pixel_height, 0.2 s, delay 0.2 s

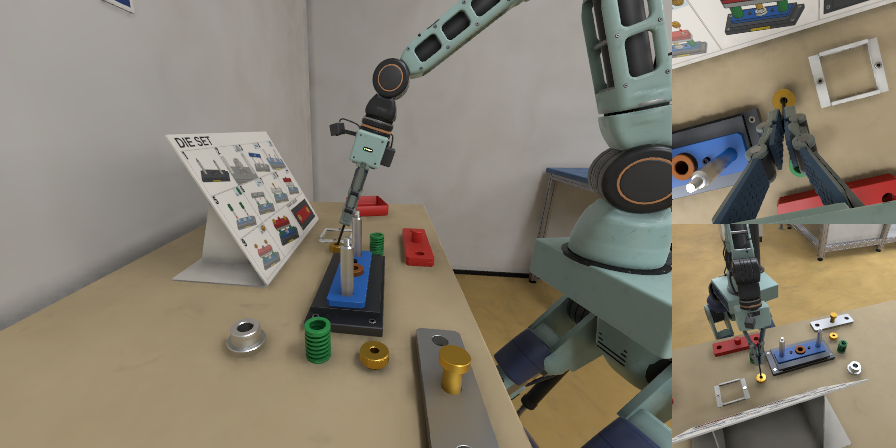R 23 184 638, -29 95 6, 17 -1 98, 4. Base. Camera 272, 0 30 95, 100 1 0

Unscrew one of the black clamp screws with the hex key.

R349208103500501500496
